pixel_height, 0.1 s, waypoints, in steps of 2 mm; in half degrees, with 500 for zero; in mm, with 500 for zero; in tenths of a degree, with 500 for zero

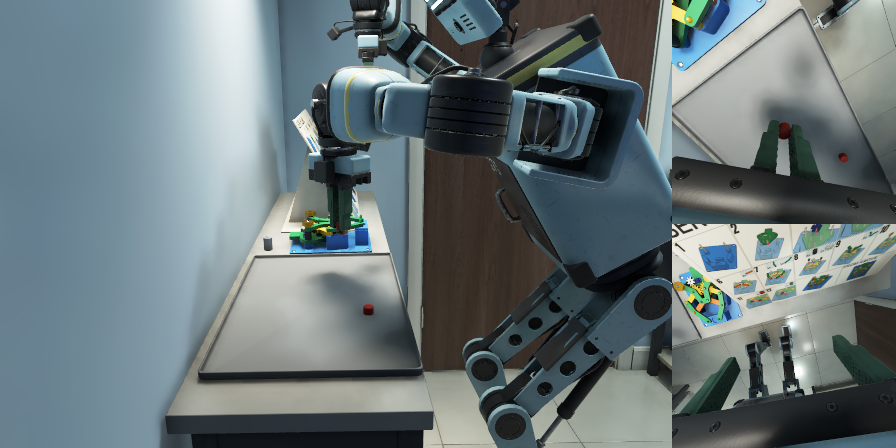R 78 35 1352, 0 100 0, 5 0 100, 110. L 1 254 930, 0 100 -1, 69 -1 -73, 13. Base. Camera 1181, -1 27 96, 100 3 0

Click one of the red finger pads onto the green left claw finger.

R367088573500500500500 L351209464500501499487 B500500500
